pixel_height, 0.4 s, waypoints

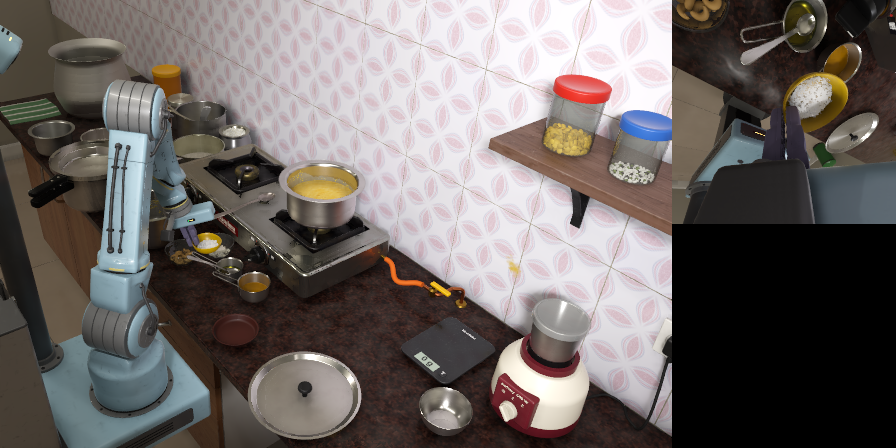R -304 904 1274, 27 96 3, 96 -28 9, 3. Base. Camera 1061, 3 55 84, 100 -6 0

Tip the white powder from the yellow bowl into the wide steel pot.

R220209216501536506497 B500500500
